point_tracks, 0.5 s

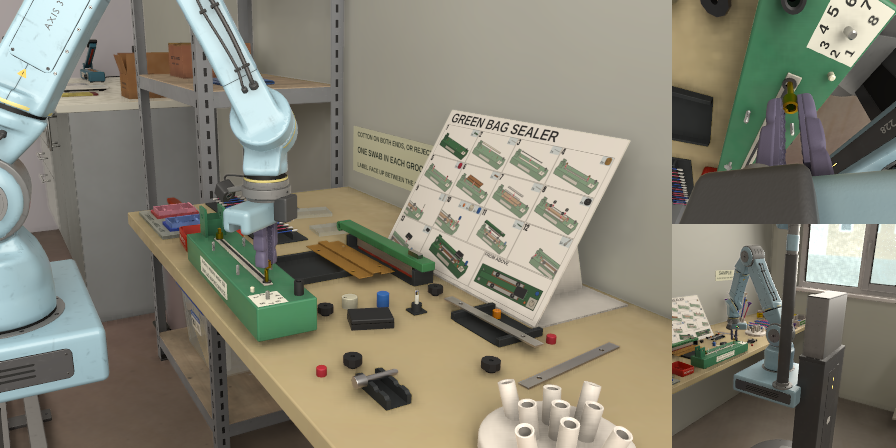R -100 47 987, 0 96 27, -47 24 -85, 11. Base. Camera 417, 0 -96 -28
0: (264.9, 174.5, 0.954)
1: (273.0, 251.8, 1.000)
2: (261.3, 257.7, 0.973)
base: (0.000, 0.000, 0.000)

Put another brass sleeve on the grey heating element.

0: (265.0, 188.1, 0.959)
1: (271.0, 265.5, 1.000)
2: (263.5, 269.5, 0.983)
